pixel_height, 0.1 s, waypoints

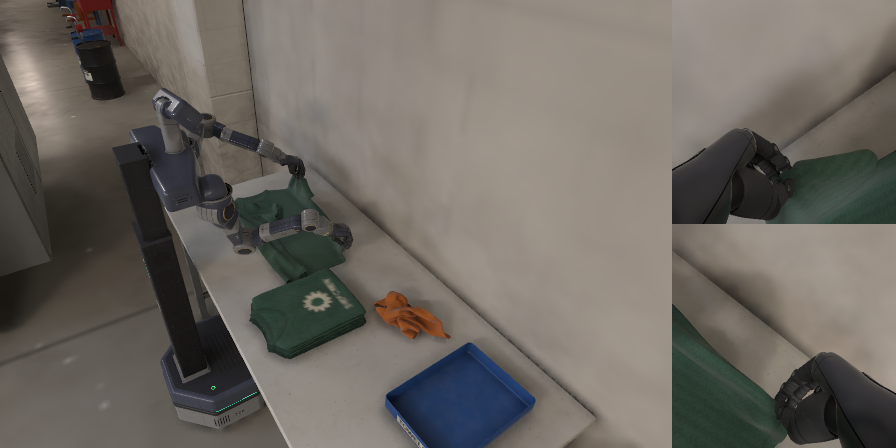R 16 1161 1457, 15 99 9, 85 -17 50, 0, tips 16 50 120, 19 61 126, 4 55 124, -12 52 121, -27 54 109. L -188 1096 1896, 15 98 9, -83 18 -53, 0, tips 17 -47 121, 22 -62 126, 4 -56 124, -12 -54 122, -28 -56 110. Base. Camera 1231, 0 59 81, 100 1 0

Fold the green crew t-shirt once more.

R339243074500500499500t503521488i501479491m500493497r500500500l500500500 L293175145502501497501t502477487i497521492m501506497r500499500l500500500 B499500500
